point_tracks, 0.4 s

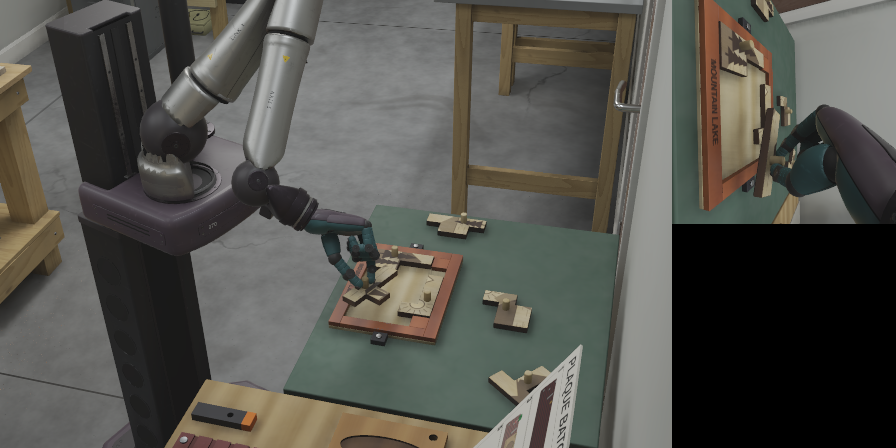R 46 88 1493, 37 93 -4, 89 -35 30, 1, tips 15 34 124, 16 57 126, 6 44 66, -10 41 59, -22 41 53. Base. Camera 982, -5 -83 -55
0: (335.9, 209.1, 1.497)
1: (357.6, 279.4, 1.490)
2: (369.0, 274.7, 1.496)
3: (0.015, 0.034, 0.124)
4: (0.016, 0.057, 0.126)
5: (0.006, 0.044, 0.066)
6: (-0.010, 0.041, 0.059)
7: (-0.022, 0.041, 0.053)
base: (0.000, 0.000, 0.000)

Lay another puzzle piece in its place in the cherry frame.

0: (322.0, 207.0, 1.522)
1: (356.2, 270.4, 1.526)
2: (364.5, 264.2, 1.537)
3: (0.016, 0.040, 0.123)
4: (0.017, 0.052, 0.123)
7: (-0.021, 0.041, 0.053)
